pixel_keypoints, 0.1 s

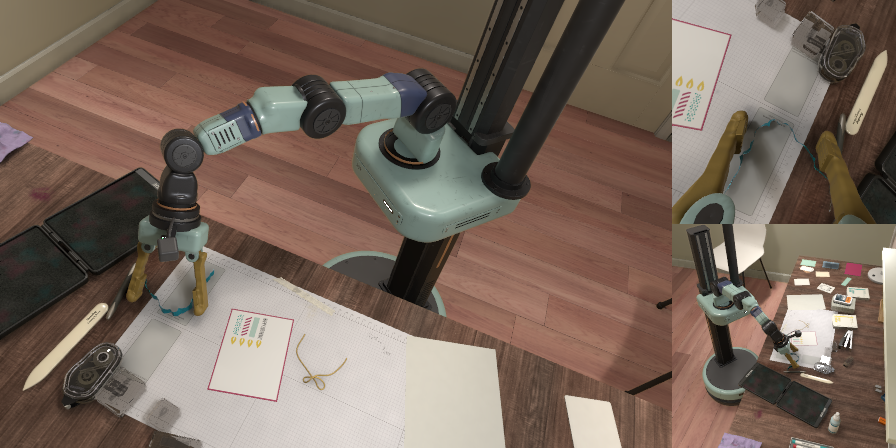R -250 109 763, -19 93 32, -98 -20 1, 85. Camera 700, 12 -64 -76

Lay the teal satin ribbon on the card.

R339496499356616499309600499
